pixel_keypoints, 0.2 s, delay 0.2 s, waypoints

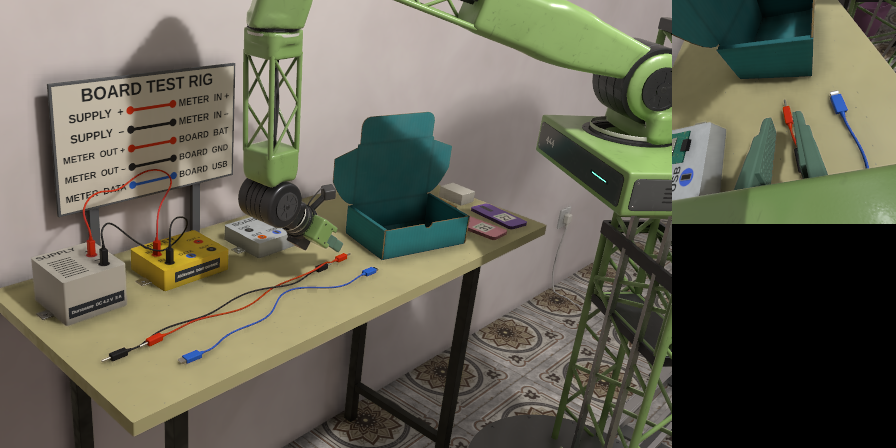R -4 44 1549, 49 37 79, 73 32 -60, 23. Base. Camera 1502, 8 -91 -40

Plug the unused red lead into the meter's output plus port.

R468498500490525500505535500 B500500500
